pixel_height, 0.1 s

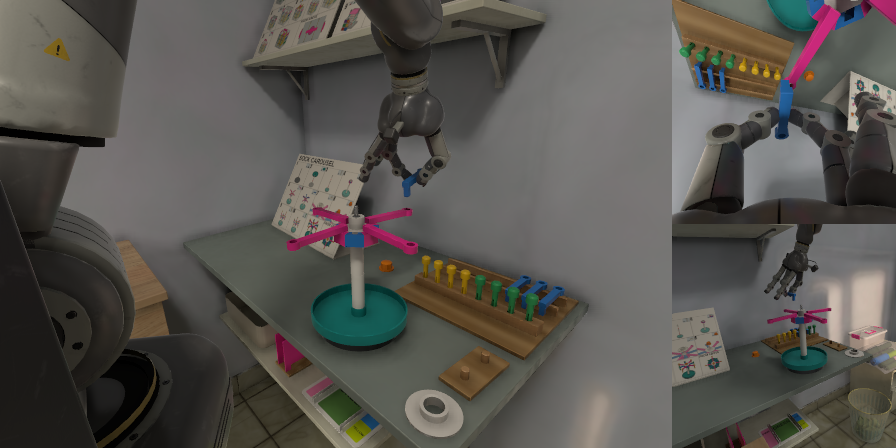R 152 140 689, 16 91 38, -83 -9 55, 7, tips 0 -17 175, 30 100 175, 0 13 178, -30 103 173. Base. Camera 444, -1 33 94, 100 4 0

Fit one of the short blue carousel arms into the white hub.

R386176302494472505493t500526487i500500500m500462477r500505496 B500500500
